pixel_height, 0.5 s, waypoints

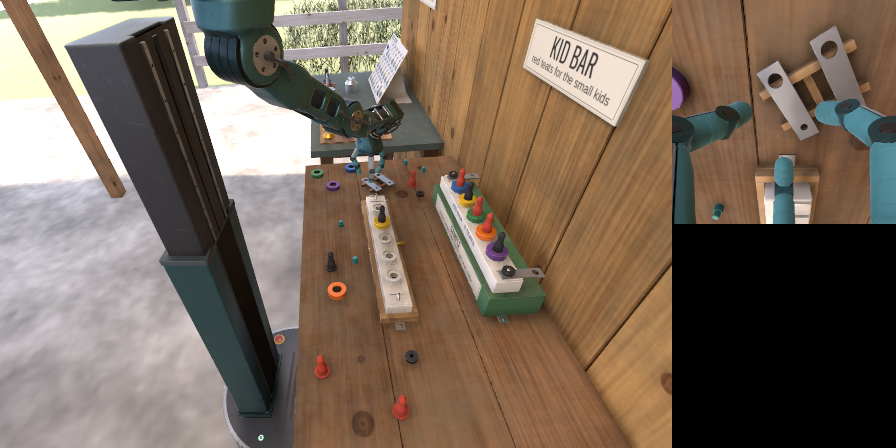R 87 679 1101, 0 100 0, 89 0 -46, 62, tips 0 -39 152, 34 19 153, -34 20 152. Base. Camera 747, -3 64 77, 100 5 0

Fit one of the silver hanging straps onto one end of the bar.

R369172069500500500501t500500499i500500499m500500500 B500500500
